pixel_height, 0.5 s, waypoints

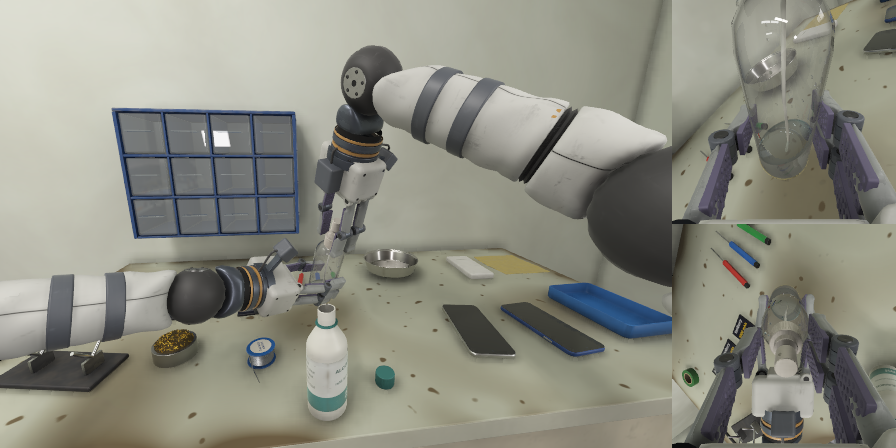R -3 119 431, -19 88 43, 60 45 -66, 42. L -23 215 476, 66 22 71, 58 45 -68, 48. Camera 308, 0 23 97, 100 0 0

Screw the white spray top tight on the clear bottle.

R333233189500500500475 L323276092500500500493
